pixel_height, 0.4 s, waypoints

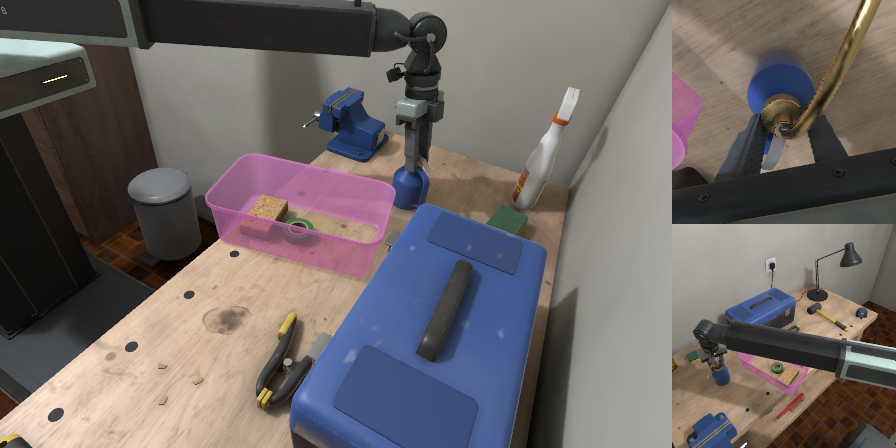R 213 452 755, 13 98 -11, 64 0 76, 39. Camera 564, 5 65 76, 100 -8 0

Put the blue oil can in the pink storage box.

R426117216500500500461
